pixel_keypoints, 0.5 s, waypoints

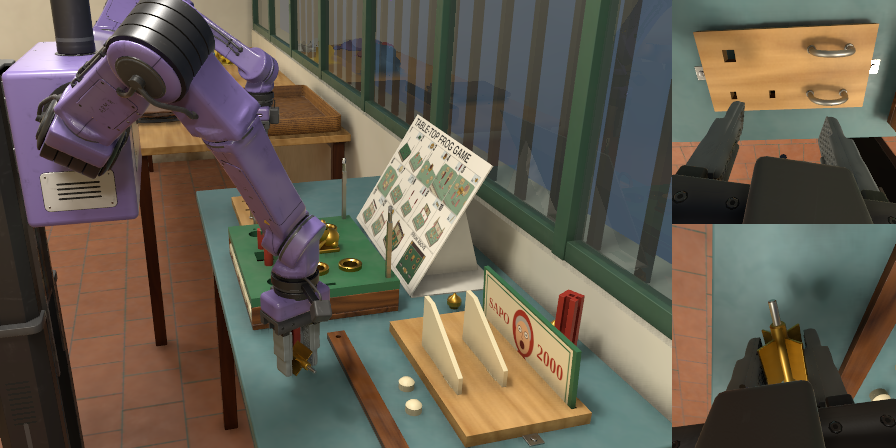R -59 209 1040, 0 92 39, 79 -24 56, 36. L -183 -172 1665, -1 92 38, 4 38 -92, 69. Base. Camera 653, 0 -92 -38

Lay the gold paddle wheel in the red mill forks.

R449481539444588547456583527 L423322500424402500426386500 B500500500
